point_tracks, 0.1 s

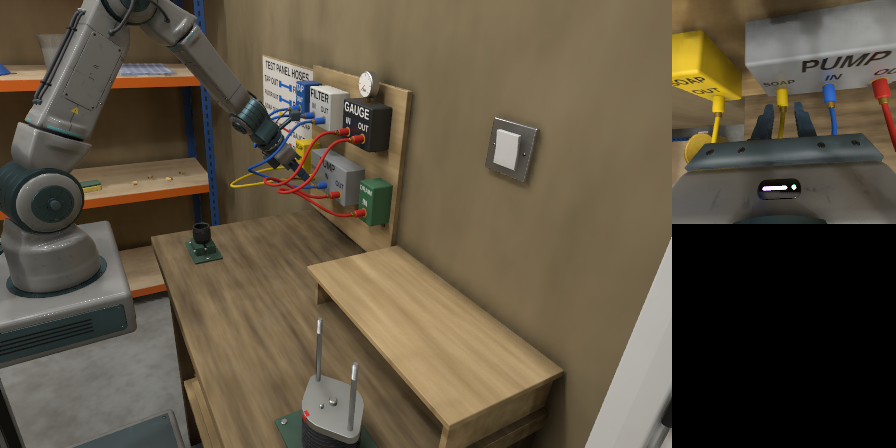R -91 -134 1208, 52 54 66, 48 45 -75, 29. Camera 582, 5 -90 -43
0: (274.0, 143.9, 1.129)
1: (297.5, 170.0, 1.226)
2: (305.2, 176.7, 1.189)

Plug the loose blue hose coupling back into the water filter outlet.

0: (265.9, 140.1, 1.112)
1: (290.5, 166.8, 1.209)
2: (298.1, 173.5, 1.172)
